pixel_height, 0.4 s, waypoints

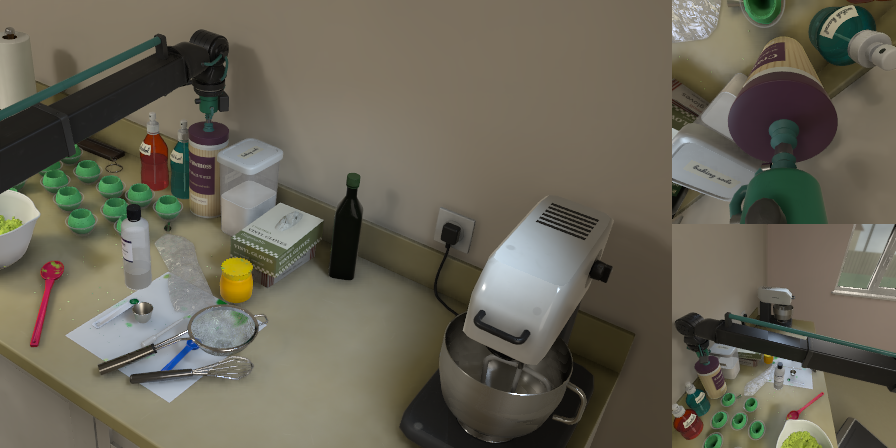R -212 749 1510, 0 100 0, -41 0 91, 0. Camera 948, 5 54 84, 100 -9 0

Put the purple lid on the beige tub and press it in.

R208131200500500500540
